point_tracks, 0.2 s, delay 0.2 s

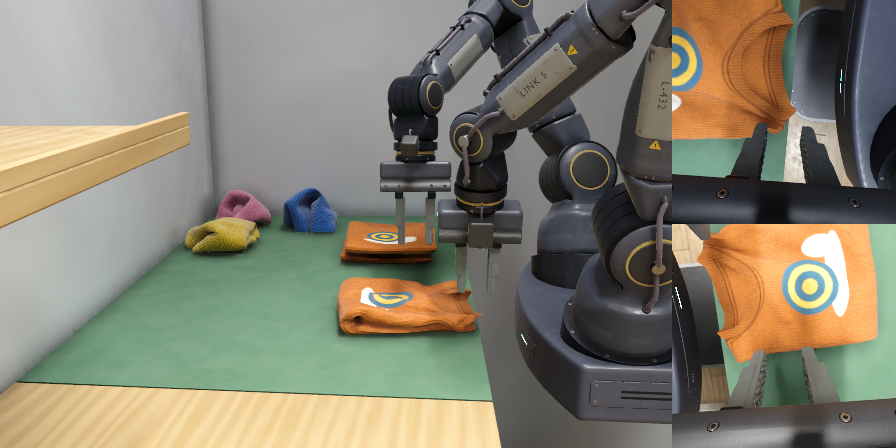R 127 21 1141, 1 100 8, -99 0 12, 32. L 200 84 1012, 4 91 42, 99 1 -12, 30. Base. Camera 1192, -2 -97 -25
0: (414.4, 161.0, 1.131)
1: (430.5, 235.9, 1.137)
2: (398.0, 235.7, 1.144)
10: (478.7, 204.4, 0.962)
11: (492.9, 282.1, 1.009)
12: (457.3, 281.3, 1.015)
base: (0.000, 0.000, 0.000)

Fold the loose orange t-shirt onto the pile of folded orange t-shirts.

0: (392.8, 158.0, 1.132)
1: (409.1, 232.7, 1.141)
2: (376.1, 232.5, 1.146)
10: (444.7, 188.1, 0.952)
11: (460.7, 268.0, 0.997)
12: (424.8, 267.7, 1.002)
